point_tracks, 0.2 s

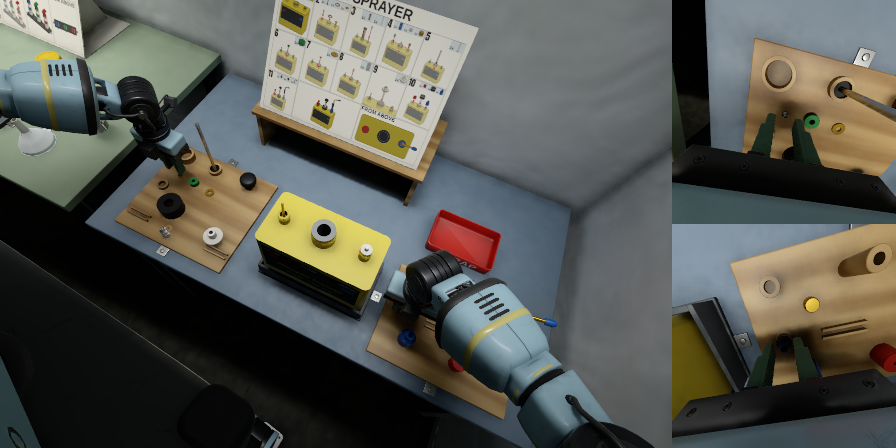R 148 183 752, -6 47 88, 90 40 -15, 26. L -405 -146 872, -6 47 88, 90 41 -15, 25. Base. Camera 769, 6 -47 -88
0: (418.3, 291.3, 0.646)
1: (393.3, 303.1, 0.756)
2: (413.3, 312.4, 0.749)
10: (155.0, 131.2, 0.767)
11: (181.1, 168.4, 0.869)
12: (166.4, 161.6, 0.876)
base: (0.000, 0.000, 0.000)

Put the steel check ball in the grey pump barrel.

0: (418.3, 291.3, 0.646)
1: (397.2, 304.8, 0.754)
2: (409.4, 310.6, 0.750)
